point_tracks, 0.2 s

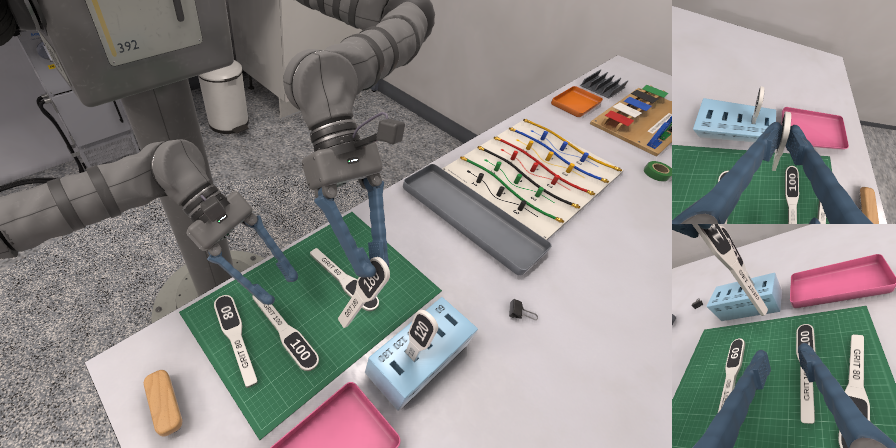R -98 101 652, 63 76 15, -66 63 -41, 38. L 48 55 529, 28 96 5, -81 26 -53, 7. Camera 650, 5 -67 -74
0: (227.2, 229.3, 0.634)
1: (288.3, 272.0, 0.664)
2: (263.4, 296.2, 0.640)
10: (346.0, 178.1, 0.524)
11: (362.8, 267.1, 0.522)
12: (377.8, 261.0, 0.536)

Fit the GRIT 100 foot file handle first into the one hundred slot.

0: (232.8, 234.9, 0.642)
1: (288.2, 282.5, 0.671)
2: (261.2, 304.4, 0.646)
10: (336.9, 187.5, 0.508)
11: (373.6, 273.3, 0.504)
12: (384.8, 266.2, 0.514)
